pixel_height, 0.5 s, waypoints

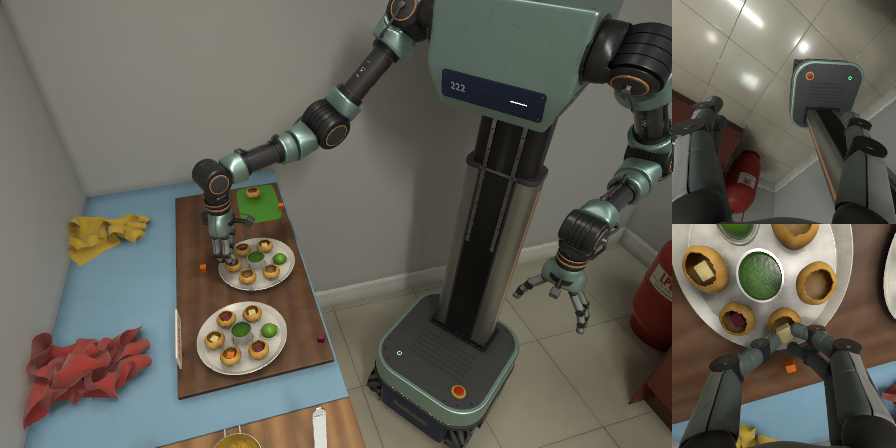R -279 792 855, 1 100 0, -8 0 -100, 7, tips 0 -12 145, 12 15 147, -12 10 145. L 489 815 692, 0 100 0, -77 0 64, 126, tips 0 75 145, 12 -74 147, -12 -74 147. Base. Camera 859, 0 63 78, 100 1 0

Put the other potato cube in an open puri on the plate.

R229256059500500501493t500503499i500495498m500500500 L548308043500500500500 B500500500
